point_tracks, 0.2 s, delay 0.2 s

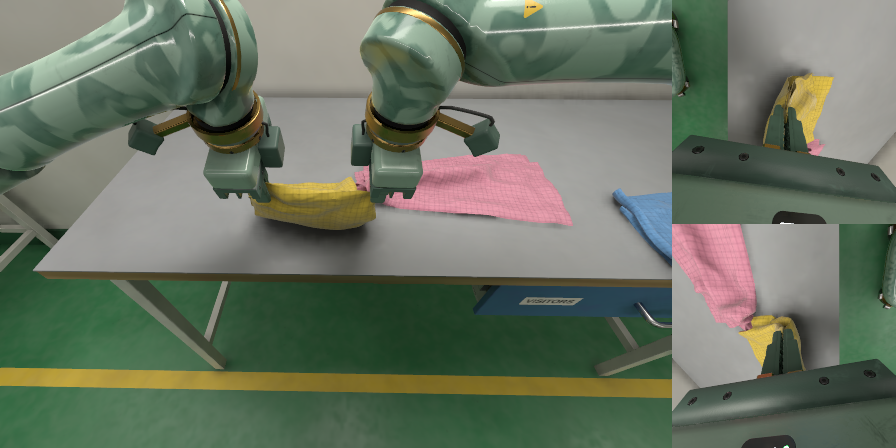R 61 -46 395, -2 44 90, -2 90 -44, 2. L -106 -47 397, 1 42 91, 2 -91 42, 4. Base. Head 0 48. Camera 515, 0 -67 -74
0: (395.2, 129.1, 0.287)
1: (376.9, 184.8, 0.400)
2: (377.6, 197.7, 0.390)
10: (233.6, 130.2, 0.288)
11: (262.8, 183.7, 0.402)
12: (260.7, 197.6, 0.392)
base: (0.000, 0.000, 0.000)
head: (0.000, 0.839)

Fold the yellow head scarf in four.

0: (395.4, 154.5, 0.287)
1: (377.1, 205.5, 0.398)
2: (377.8, 217.6, 0.389)
10: (233.3, 155.8, 0.288)
11: (262.5, 203.6, 0.401)
12: (260.2, 218.5, 0.390)
